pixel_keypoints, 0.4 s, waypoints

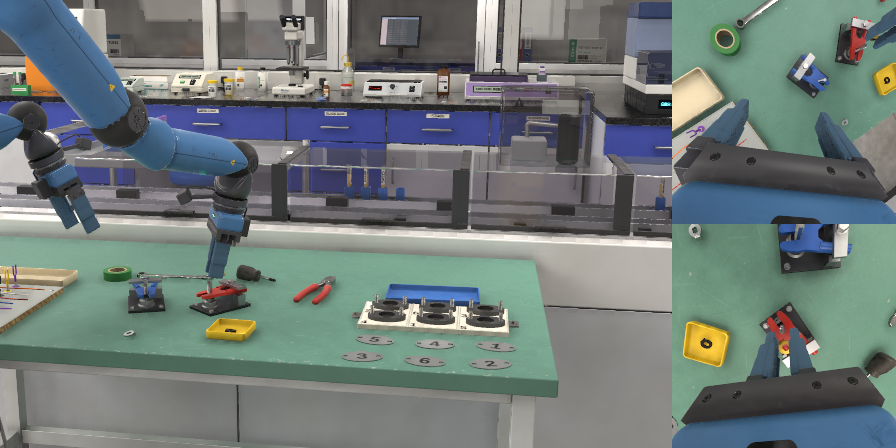R -239 90 1802, -23 95 20, -31 -27 91, 19. L -507 -2 1809, 35 86 37, 62 8 -78, 94. Camera 572, 1 -97 -22

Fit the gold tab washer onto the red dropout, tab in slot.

R391480499379570501376563497 L218417500
